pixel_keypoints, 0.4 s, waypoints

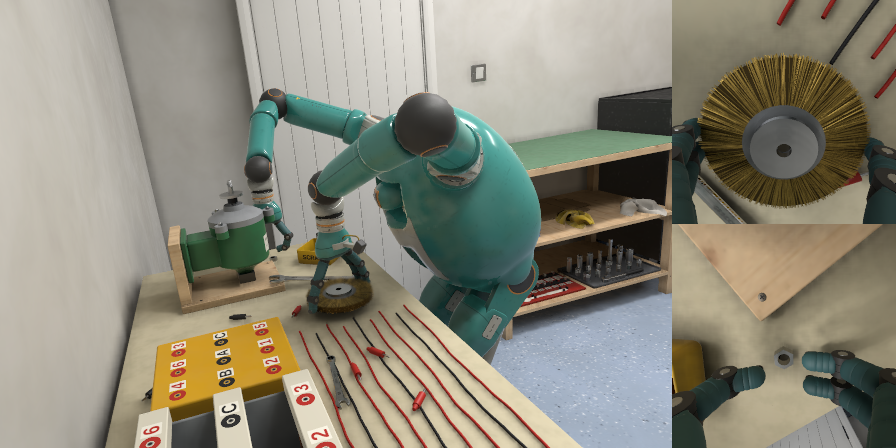R -179 77 1371, 12 95 30, -94 1 33, 30, tips 0 -24 129, 12 23 130, -12 23 131. L 7 148 1059, 11 95 30, -68 29 -68, 126, tips 0 81 142, 12 -80 144, -12 -79 144. Base. Camera 1282, -12 -95 -29

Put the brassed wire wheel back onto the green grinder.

R429479500443540501429539499t500500500i500500500m500500500 L496520499479618499524580499t500482506i500514506m500512504
